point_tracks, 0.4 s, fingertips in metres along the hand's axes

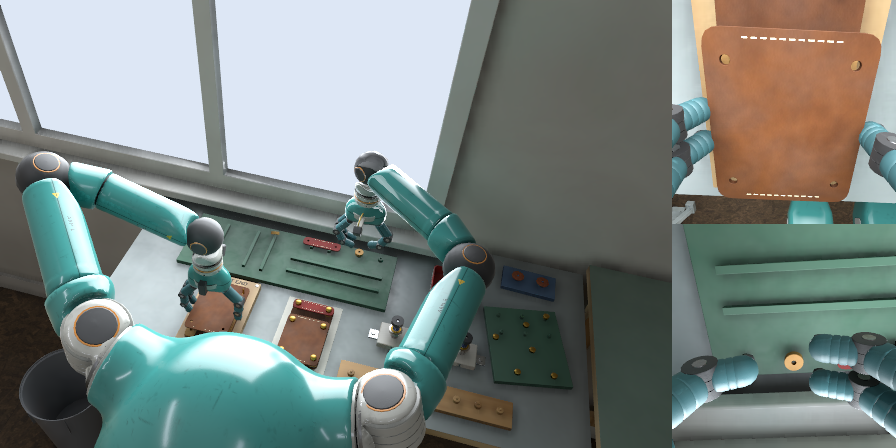R 59 50 1430, -6 70 71, -97 -21 13, 29, tips 0 -24 130, 12 22 131, -12 22 131. L -267 185 1338, -7 69 72, 97 23 -12, 91, tips 0 56 145, 12 -52 147, -12 -52 147. Base. Camera 1158, 7 -70 -71
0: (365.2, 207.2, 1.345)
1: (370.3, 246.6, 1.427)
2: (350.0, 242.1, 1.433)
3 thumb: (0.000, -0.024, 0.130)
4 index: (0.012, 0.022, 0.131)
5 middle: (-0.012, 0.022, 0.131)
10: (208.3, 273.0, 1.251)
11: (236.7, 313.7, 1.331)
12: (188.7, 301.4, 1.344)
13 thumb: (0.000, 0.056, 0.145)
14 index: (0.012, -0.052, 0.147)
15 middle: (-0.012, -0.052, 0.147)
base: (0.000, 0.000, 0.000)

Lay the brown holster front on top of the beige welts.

0: (365.2, 207.1, 1.345)
1: (370.2, 246.4, 1.427)
2: (350.1, 241.9, 1.433)
10: (207.4, 278.0, 1.255)
11: (232.4, 317.8, 1.335)
12: (190.9, 306.9, 1.347)
13 thumb: (0.000, 0.044, 0.146)
14 index: (0.012, -0.043, 0.147)
15 middle: (-0.012, -0.042, 0.147)
